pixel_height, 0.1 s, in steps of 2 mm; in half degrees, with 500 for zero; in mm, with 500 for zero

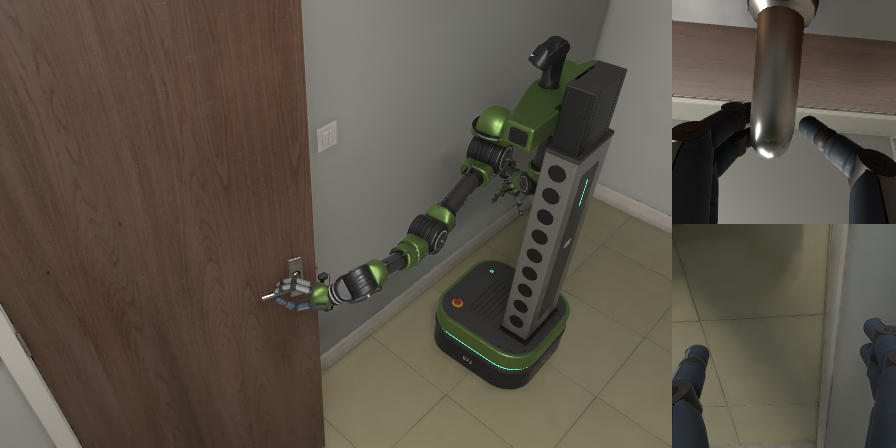R 802 1842 2257, 0 100 0, -72 0 70, 126, tips 0 -75 146, 12 74 147, -12 74 147. L -176 1233 1135, -100 -2 7, -2 100 -1, 25, tips 0 22 145, 12 -21 146, -12 -21 147. Camera 2247, -1 65 76, 100 2 0

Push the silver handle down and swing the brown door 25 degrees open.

R506205202500500500500 L285294508500500500533t500518500i500482500m500482500
